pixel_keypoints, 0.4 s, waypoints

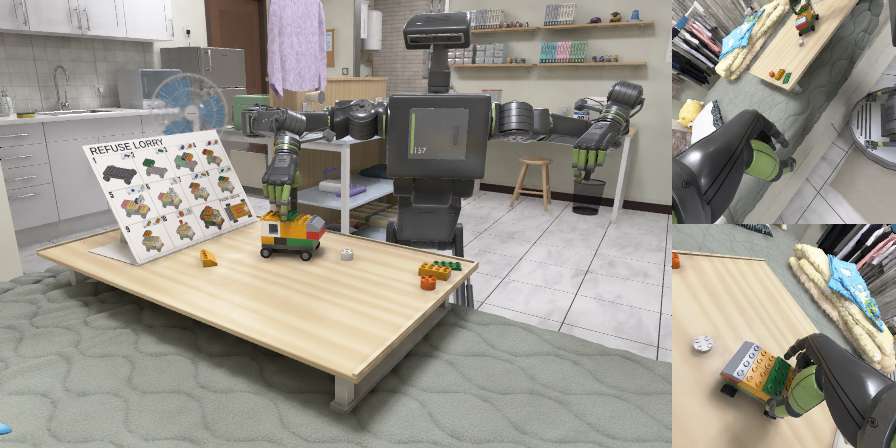R -112 -29 1160, 3 95 31, -18 31 -93, 46, tips 15 5 124, 15 88 125, 6 43 73, -10 40 65, -21 38 58. L 625 -120 1222, 1 95 30, 84 -17 52, 8, tips 15 -31 125, 15 -63 125, 6 -44 75, -10 -40 66, -22 -39 59. Base. Camera 529, 0 -96 -29

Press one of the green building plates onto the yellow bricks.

R452401500456470495449479501t500504492i500496492m500501501r500500502l500501501 L752356500747427499742429502t500500500i500501500m500500500r500500500l500500499 B500500500
